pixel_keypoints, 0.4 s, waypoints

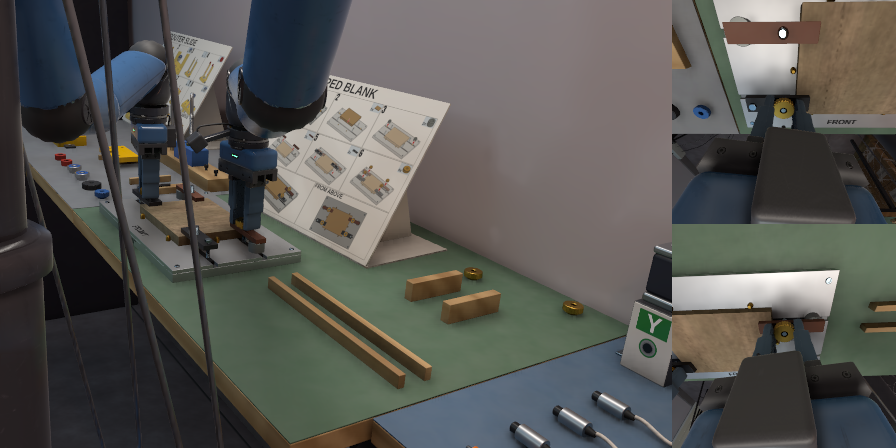R -148 -8 1164, -8 95 31, 67 29 -68, 28. L -338 -64 1286, -8 95 31, 39 32 -86, 28. Base. Camera 429, 8 -95 -31

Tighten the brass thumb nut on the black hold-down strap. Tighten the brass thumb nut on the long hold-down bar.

R412383500406488493412493507 L313347500312446509313442490 B500500500
